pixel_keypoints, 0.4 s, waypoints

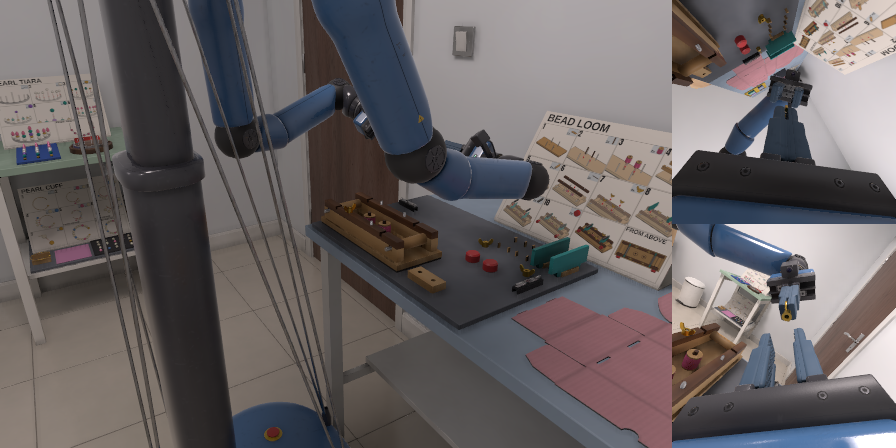R 222 -162 1144, -70 -34 62, 53 -83 14, 26. L 161 -206 1184, 69 55 -47, 65 -75 9, 2. Base. Camera 515, -2 -92 -39

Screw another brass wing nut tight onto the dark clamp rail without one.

R657406483608432494613406503 L528334476563386507559392506 B500500500
